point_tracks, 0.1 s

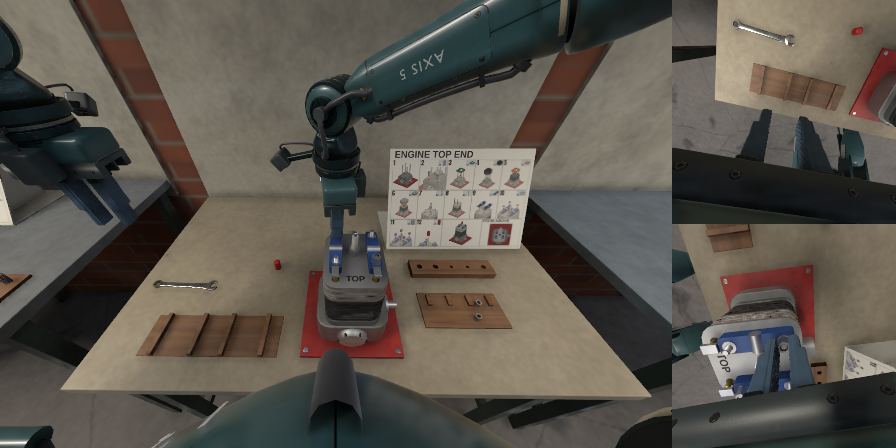R 1 7 420, 0 75 67, -10 -66 74, 12. L -332 -13 335, 0 76 65, 100 -1 0, 29. Base. Head 0 41. Camera 527, 0 -75 -66
0: (335.4, 168.7, 0.340)
1: (336.3, 232.8, 0.408)
2: (334.6, 221.2, 0.432)
10: (44.9, 132.3, 0.257)
11: (129.3, 214.2, 0.335)
12: (96.7, 214.4, 0.335)
base: (0.000, 0.000, 0.000)
head: (-0.001, 0.719)

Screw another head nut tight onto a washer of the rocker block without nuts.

0: (334.8, 168.1, 0.340)
1: (338.5, 233.9, 0.405)
2: (331.6, 219.3, 0.435)
10: (44.6, 132.5, 0.257)
11: (129.2, 214.4, 0.335)
12: (96.6, 214.6, 0.335)
